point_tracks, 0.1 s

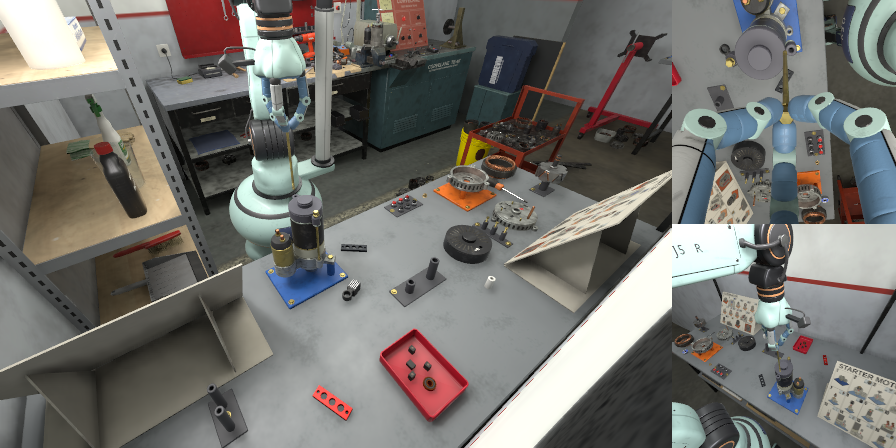R -100 -203 603, 1 77 64, 10 -64 76, 6, tips 0 -9 146, 11 6 146, -9 6 146. Base. Camera 658, -1 -76 -65
0: (277.5, 55.0, 0.526)
1: (283.8, 124.6, 0.593)
2: (286.8, 119.7, 0.613)
3: (0.000, -0.009, 0.146)
4: (0.011, 0.006, 0.146)
5: (-0.009, 0.006, 0.146)
base: (0.000, 0.000, 0.000)

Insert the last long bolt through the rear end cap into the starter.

0: (279.5, 60.7, 0.540)
1: (286.2, 127.4, 0.610)
2: (287.6, 123.6, 0.625)
3: (0.000, -0.002, 0.142)
4: (0.001, 0.001, 0.140)
5: (0.001, 0.000, 0.140)
